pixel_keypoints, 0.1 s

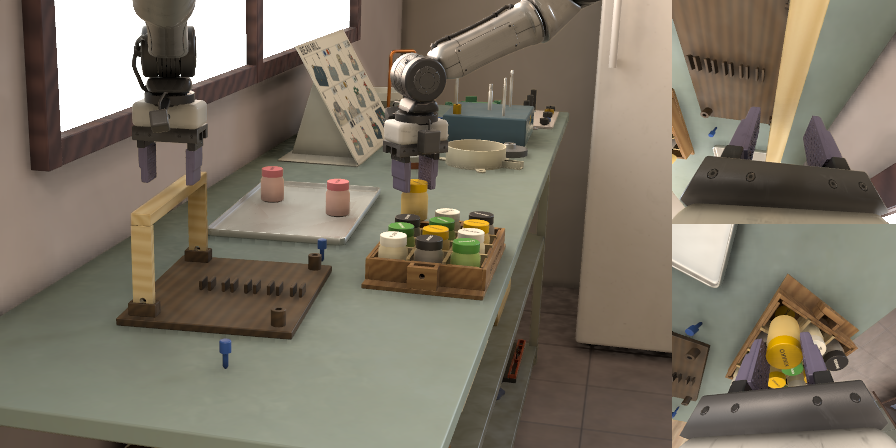R 129 -69 1851, -2 96 27, 86 -12 49, 39. L -235 -72 1597, -2 96 27, -98 -7 17, 55. Base. Camera 539, 2 -96 -27

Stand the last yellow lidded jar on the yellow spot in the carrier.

R579330500564440502588435499 L334298500 B500500500
